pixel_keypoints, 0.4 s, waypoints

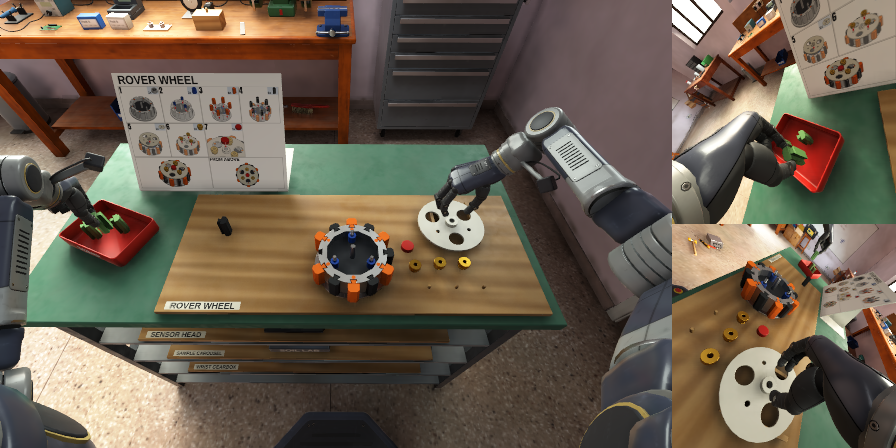R 285 -34 728, -1 61 79, -100 -1 -1, 38, tips 15 20 125, 24 73 125, 6 73 125, -10 40 66, -21 39 59. L -519 -16 656, -1 62 79, 57 65 -50, 9, tips 15 -29 124, 15 -62 125, 7 -45 63, -10 -43 56, -22 -42 51. Base. Head 0 52. Camera 637, 0 -61 -79

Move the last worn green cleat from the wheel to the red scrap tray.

Rt500500500i500500500m500500500r500501499l500500499 L230449560267510555265501547t502479493i503519493m500500500r500501500l500500500 B500500500 E500500
